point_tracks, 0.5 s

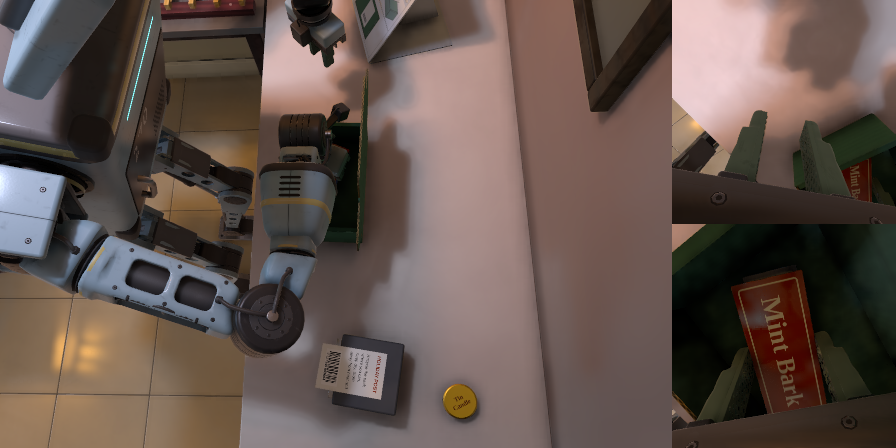R -21 -111 1051, 15 17 97, 91 37 -20, 52. L -28 -333 1018, 9 30 95, 65 70 -28, 30. Base. Camera 1005, -9 -30 -95
0: (313.2, 150.4, 0.934)
1: (308.7, 162.2, 1.058)
2: (340.7, 174.5, 1.043)
10: (312.7, 11.2, 0.904)
11: (329.0, 60.9, 1.011)
12: (312.6, 45.3, 1.025)
base: (0.000, 0.000, 0.000)

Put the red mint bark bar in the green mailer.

0: (313.6, 151.7, 0.939)
1: (305.9, 162.1, 1.065)
2: (344.5, 176.8, 1.047)
10: (312.9, 11.0, 0.904)
11: (329.1, 60.8, 1.011)
12: (312.7, 45.2, 1.025)
